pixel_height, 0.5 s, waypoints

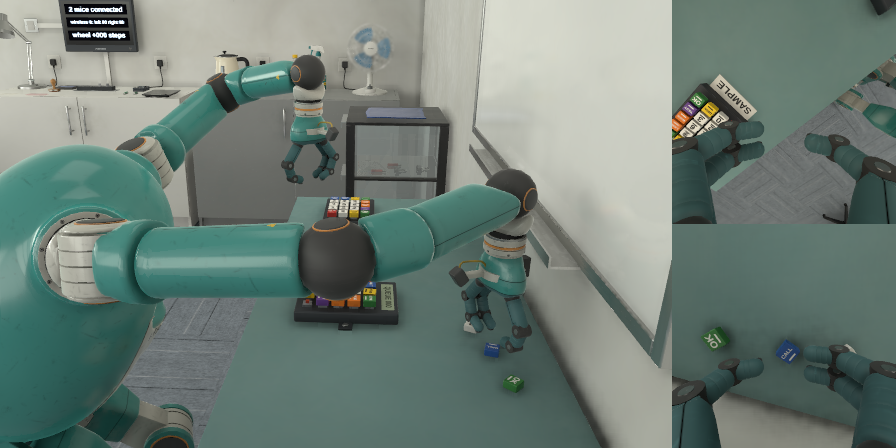R 246 482 794, 0 100 0, -34 0 94, 38, tips 0 -28 129, 12 27 130, -12 27 131. L -57 363 1255, 0 100 0, -74 1 -67, 39, tips 0 29 130, 12 -27 131, -12 -27 131. Base. Camera 512, 0 35 94, 100 0 0

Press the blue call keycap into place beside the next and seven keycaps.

R493340024500500499499t500500501i500500500m500500500 L309180148500501500499t500500500i500500500m500500500 B500500500
